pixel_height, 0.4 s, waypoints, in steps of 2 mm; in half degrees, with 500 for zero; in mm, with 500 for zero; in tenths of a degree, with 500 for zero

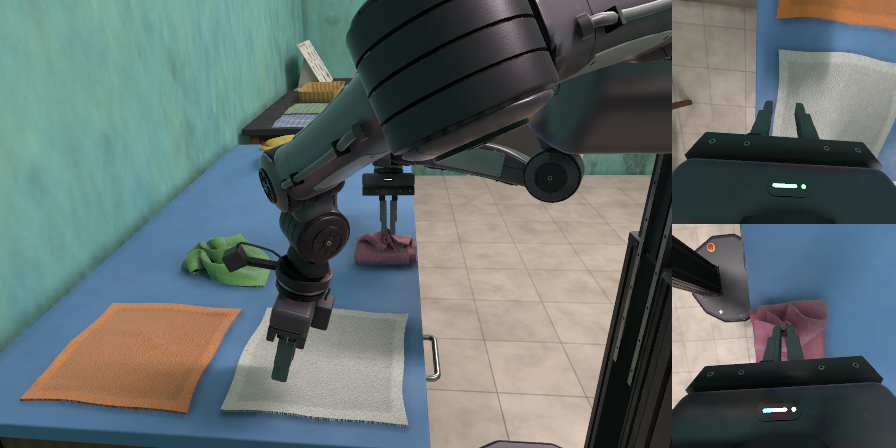R 95 457 988, -3 93 -36, -99 0 10, 7. L -89 440 539, -26 97 3, 12 0 99, 32. Base. Camera 1285, -2 41 91, 100 4 0

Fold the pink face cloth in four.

R387230409498500500499 L283360422 B500500500
